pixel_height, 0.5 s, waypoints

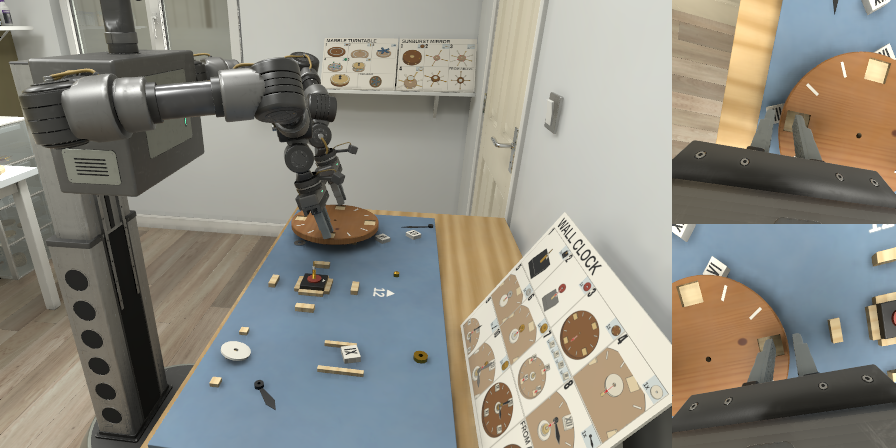R -21 494 1076, 34 94 -6, -16 0 -99, 26. L 18 493 1315, 34 94 -5, -16 0 -99, 26. Camera 566, 0 40 92, 100 0 0

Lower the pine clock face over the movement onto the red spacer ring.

R328233063500500500500 L341201063500500500500
